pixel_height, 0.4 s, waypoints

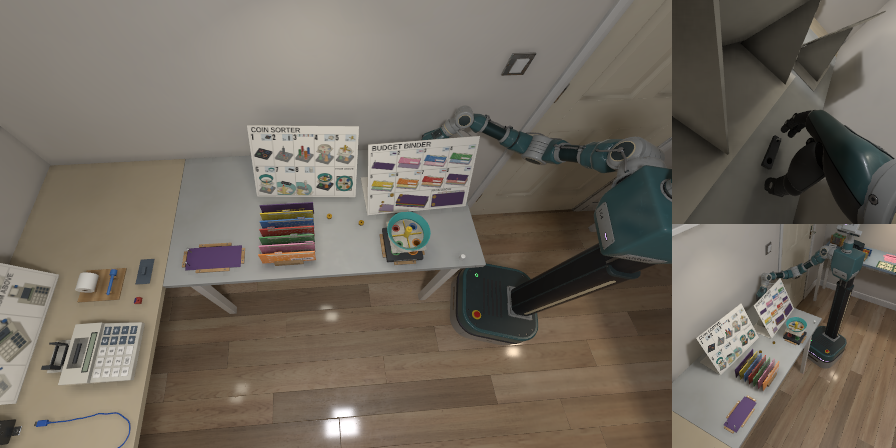R 417 1103 903, -1 100 0, -98 -1 -21, 76, tips 15 2 124, 24 92 125, 6 92 125, -10 41 66, -22 40 59. Base. Camera 1151, 1 89 45, 100 -1 0

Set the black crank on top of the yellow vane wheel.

R422160019499500503501t500500500i500500500m500500500l500500499 B500500500
